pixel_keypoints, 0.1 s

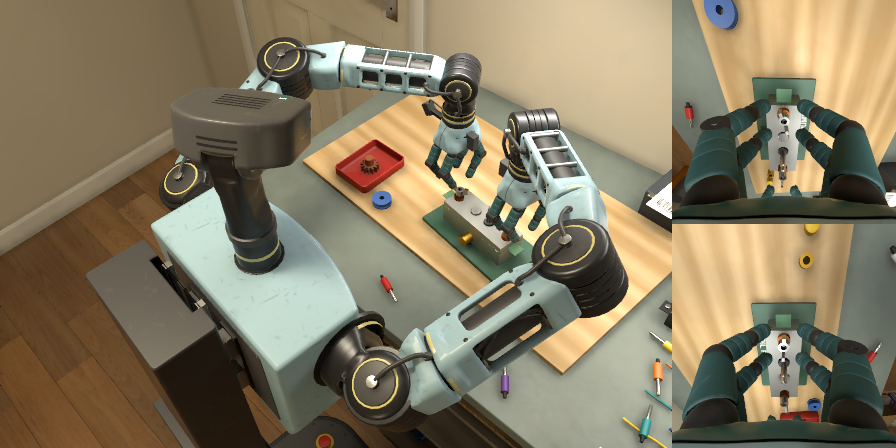R 327 1 1172, 9 66 75, -82 47 -32, 27, tips 19 -21 131, 19 21 131, -19 21 131, -19 -22 131. L 232 -101 1267, 9 66 75, 82 -48 32, 27, tips 19 21 131, 19 -22 131, -19 -22 131, -19 22 131. Base. Camera 1033, -9 -66 -75

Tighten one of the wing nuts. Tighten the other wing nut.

R688425497690487498668507496t500500500i500500500m500500500r500500500 L620351500627412501607430499t500500500i500501500m500500500r500499500 B500500500
